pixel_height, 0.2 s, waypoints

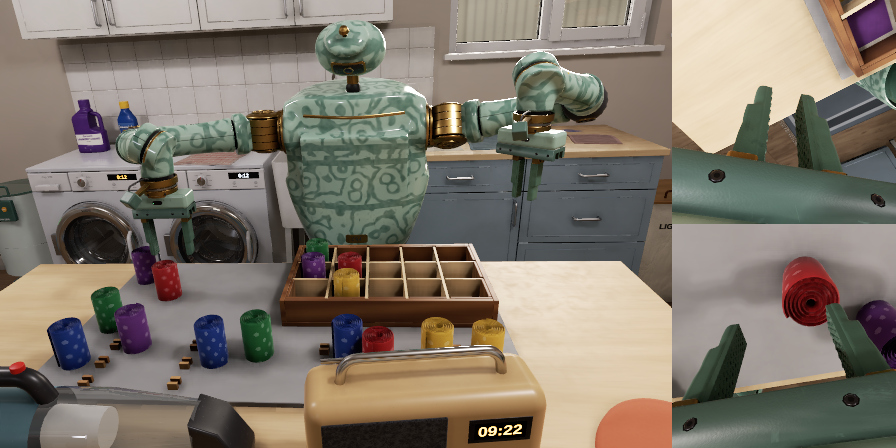R -353 383 866, 0 100 0, -100 0 7, 64. L 351 291 856, -1 100 0, -66 0 75, 20. Base. Camera 504, -2 37 93, 100 4 0

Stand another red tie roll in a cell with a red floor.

R162252109500501500500 L523191213500500500500 B500500500
